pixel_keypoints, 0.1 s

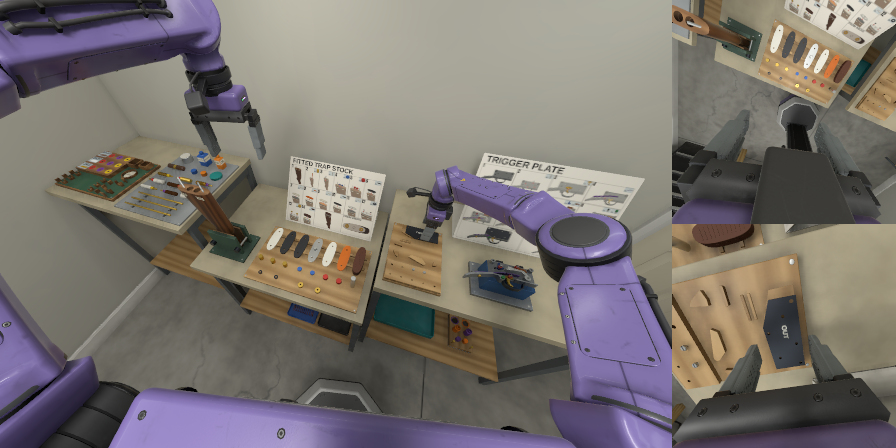R 317 18 788, 0 65 76, 33 -72 61, 66. L -215 -161 492, 0 64 77, 100 7 -6, 94. Base. Camera 1530, 0 -64 -77

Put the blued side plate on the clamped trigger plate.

R600471505587520505589493504 L379299499 B500500500
